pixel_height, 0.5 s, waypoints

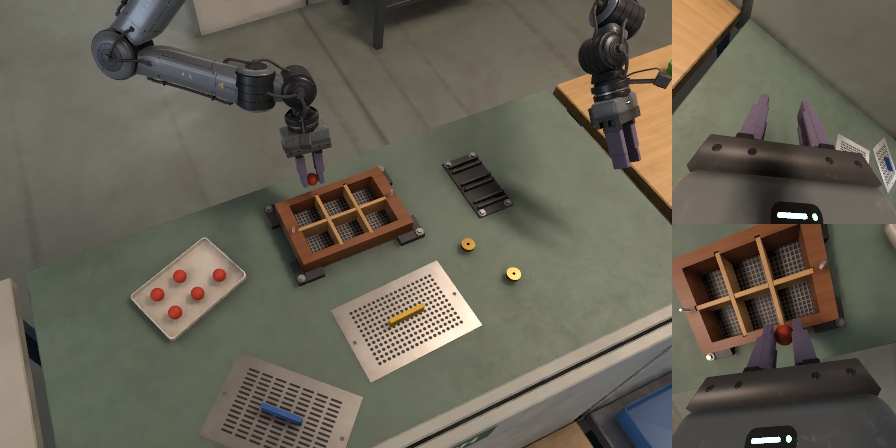R -54 991 767, 12 92 -36, -95 0 -31, 25. L 565 878 726, 28 64 -71, -72 -35 -60, 42. Base. Camera 1087, 0 84 55, 100 0 0

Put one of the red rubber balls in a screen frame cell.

R357177092517490506490 L625158208 B500500500
